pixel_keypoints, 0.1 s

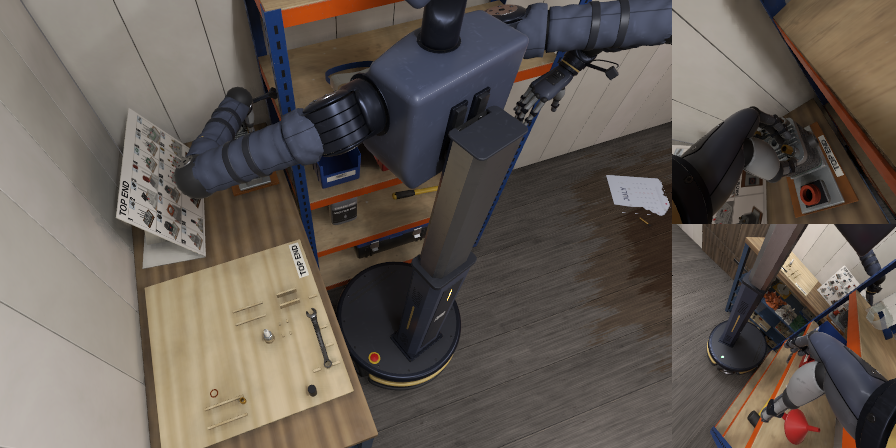R 602 -322 1259, 3 55 83, -88 41 -24, 96, tips 15 -12 123, 21 106 124, 4 106 125, -13 107 122, -28 104 102. L -274 -304 1348, 6 55 84, 40 76 -52, 29, tips 15 -25 124, 24 -69 125, 6 -69 125, -9 -40 66, -22 -39 59. Base. Camera 1135, -4 -55 -83

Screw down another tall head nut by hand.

R716286500t500500500i500500500m500500500 L404311501415362503411350499t500496500i500504500m500505500r500500500l500500499 B500500500
